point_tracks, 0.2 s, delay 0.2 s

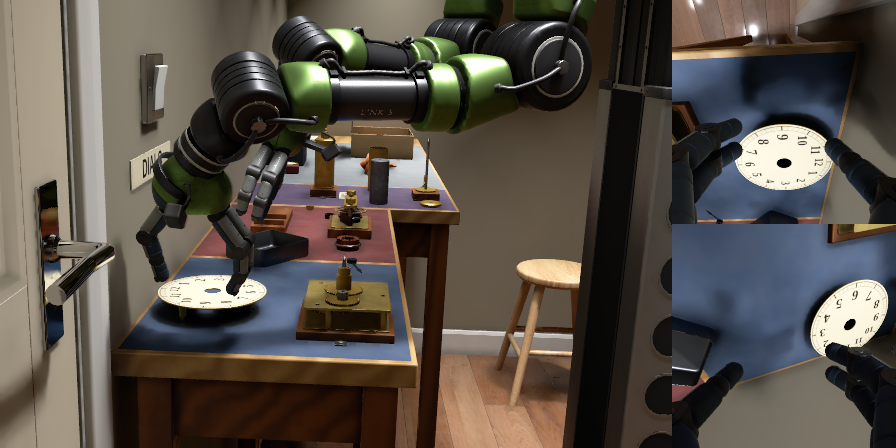R -114 -22 1137, -36 93 1, -8 -2 -100, 74, tips 0 -46 146, 12 45 147, -12 45 147. L -164 59 941, -2 89 46, -98 -10 14, 74, tips 0 46 146, 12 -45 147, -12 -45 146. Base. Camera 349, 3 -97 -23
0: (286.2, 129.7, 1.136)
1: (261.6, 208.8, 1.184)
2: (249.9, 206.1, 1.090)
3: (0.000, -0.046, 0.146)
4: (0.012, 0.045, 0.147)
5: (-0.012, 0.045, 0.147)
10: (190.6, 180.9, 0.886)
11: (159.5, 268.8, 0.948)
12: (235.3, 277.0, 0.934)
13: (0.000, 0.046, 0.146)
14: (0.012, -0.045, 0.147)
15: (-0.012, -0.045, 0.146)
base: (0.000, 0.000, 0.000)

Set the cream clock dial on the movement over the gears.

0: (254.3, 134.6, 1.101)
1: (221.6, 212.0, 1.149)
2: (253.5, 225.4, 1.075)
3: (0.000, -0.045, 0.145)
5: (-0.012, 0.045, 0.146)
10: (190.6, 181.0, 0.886)
11: (159.7, 268.9, 0.947)
12: (235.3, 277.1, 0.934)
